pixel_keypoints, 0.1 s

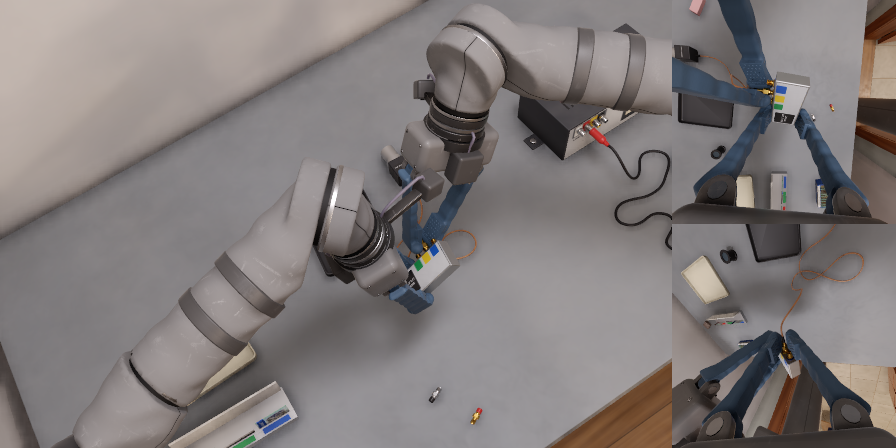R 106 17 903, -15 77 63, 90 -16 40, 7. L 90 74 898, 41 36 84, 37 77 -51, 37. Camera 967, -14 -51 -85

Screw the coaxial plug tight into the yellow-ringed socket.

R602401497571524498598515501 L541535496578607503564567493
